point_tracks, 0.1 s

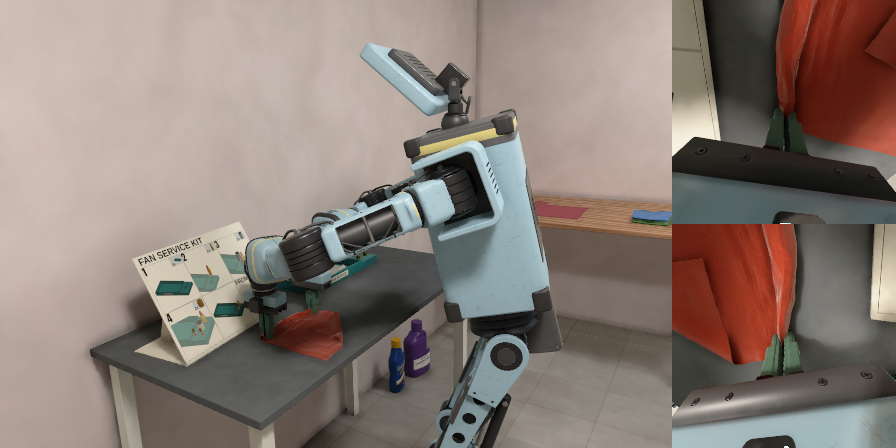R -68 253 1599, 4 97 25, -83 -10 55, 4. L -184 296 1442, 4 97 23, 84 9 -54, 4. Base. Camera 635, -4 -97 -24
0: (310.0, 269.7, 1.569)
1: (315.4, 308.6, 1.592)
2: (308.9, 307.1, 1.605)
10: (263.3, 291.1, 1.415)
11: (269.9, 334.1, 1.436)
12: (263.1, 332.3, 1.449)
base: (0.000, 0.000, 0.000)

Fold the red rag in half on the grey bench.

0: (311.4, 271.2, 1.568)
1: (317.2, 310.2, 1.590)
2: (310.1, 308.6, 1.604)
10: (264.8, 292.9, 1.412)
11: (271.9, 336.1, 1.433)
12: (264.4, 334.2, 1.447)
